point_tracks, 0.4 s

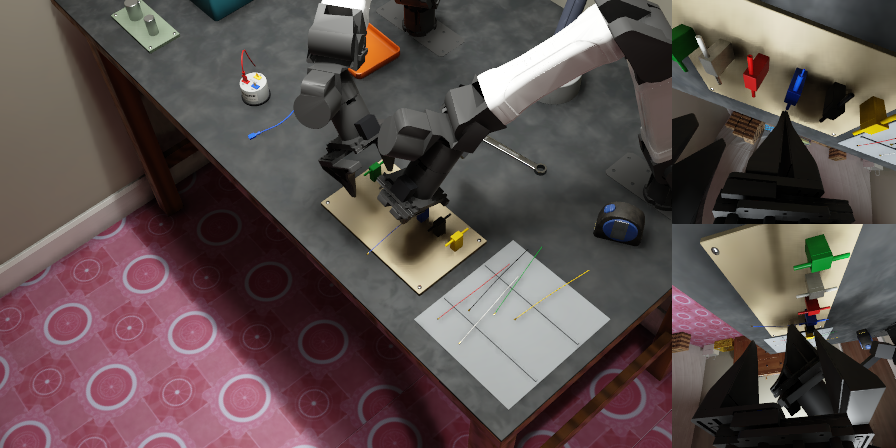R 54 -75 1340, 45 82 36, 77 -56 31, 75. L 115 -10 1346, -41 66 63, 64 70 -32, 1. Camera 1933, -9 -59 -81
0: (335.2, 112.7, 1.298)
1: (346.0, 192.9, 1.325)
2: (390.4, 161.4, 1.355)
10: (441.6, 164.8, 1.270)
11: (409.7, 221.2, 1.343)
12: (401.3, 212.3, 1.349)

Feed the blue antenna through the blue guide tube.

10: (445.0, 162.1, 1.272)
11: (413.1, 218.6, 1.344)
12: (404.7, 209.9, 1.351)
